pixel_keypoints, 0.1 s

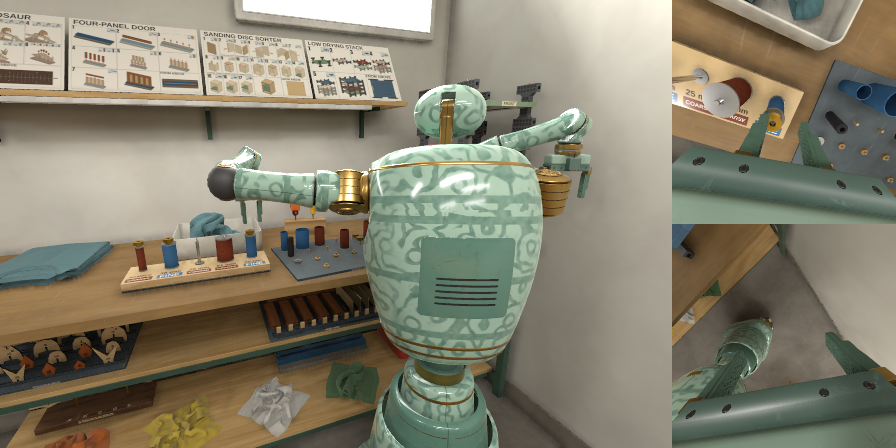R 706 -94 1016, 1 97 26, 100 1 -7, 110. L -298 -17 1154, 0 97 26, 88 -12 46, 42. Base. Camera 445, -1 -97 -26

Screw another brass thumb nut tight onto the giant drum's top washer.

R729396500 L434441529443487528427490530 B500500500
